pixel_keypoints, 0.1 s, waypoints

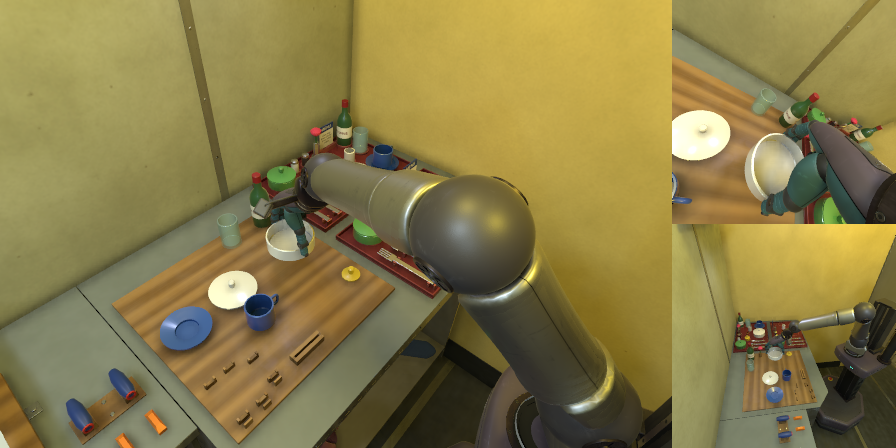R -92 23 873, -1 75 67, -55 -56 62, 94, tips 15 -6 124, 24 103 125, 6 102 125, -10 43 56, -22 41 51. Base. Camera 707, 1 -74 -67

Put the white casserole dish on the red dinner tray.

R500428524514519527487479516t501521502i499488503m500491501r500499500l501498502 B500500500
